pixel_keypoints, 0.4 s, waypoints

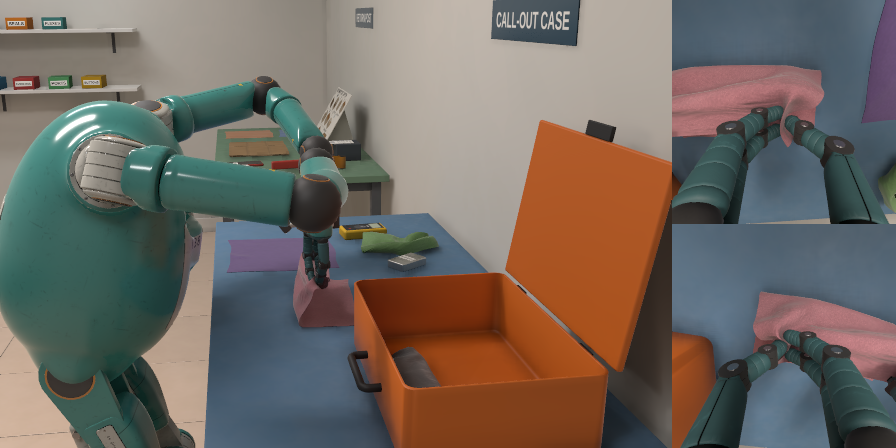R -36 109 1550, 1 97 26, -36 -24 90, 0, tips 0 -5 146, 12 8 148, -12 8 148. L -40 65 1712, 2 96 27, 4 -27 96, 0, tips 0 9 147, 12 -8 148, -12 -8 148. Base. Camera 1419, -1 -96 -27

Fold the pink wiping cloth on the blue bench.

R468490497471575496467571496t500523486i500479489m500481490 L470461498471536497471539497t500475486i500521489m500521490 B500500500
